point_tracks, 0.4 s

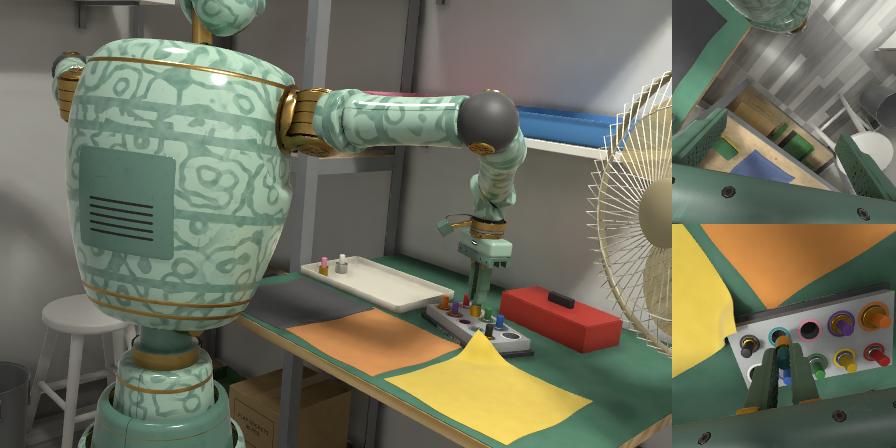R 273 138 1378, -9 97 23, -37 -25 90, 13. L -345 -113 1648, -8 97 22, -94 -15 30, 110. Base. Camera 519, 8 -97 -22
0: (485.3, 234.7, 1.350)
1: (481.0, 297.6, 1.364)
2: (471.8, 291.8, 1.393)
10: (187.1, 121.9, 1.621)
11: (160.7, 170.6, 1.667)
12: (210.3, 177.7, 1.628)
base: (0.000, 0.000, 0.000)

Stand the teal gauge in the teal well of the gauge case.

0: (485.9, 248.3, 1.351)
1: (480.1, 309.9, 1.370)
2: (474.5, 306.2, 1.388)
10: (187.2, 122.1, 1.622)
11: (160.9, 170.7, 1.668)
12: (210.4, 177.9, 1.629)
